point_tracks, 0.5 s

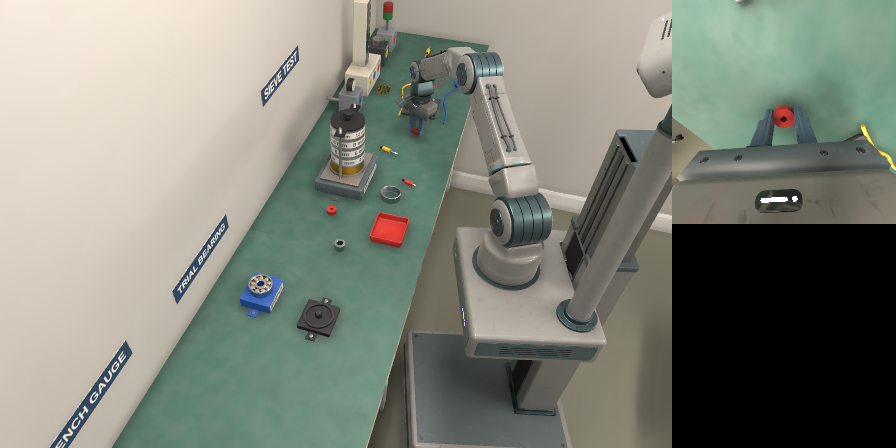R 272 -317 1849, 1 69 72, -65 -54 53, 26. Base. Camera 1927, -1 -70 -71
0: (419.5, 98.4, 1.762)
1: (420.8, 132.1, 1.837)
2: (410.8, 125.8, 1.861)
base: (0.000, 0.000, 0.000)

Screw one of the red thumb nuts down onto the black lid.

0: (411.2, 75.3, 1.673)
1: (410.4, 109.7, 1.755)
2: (404.9, 107.6, 1.763)
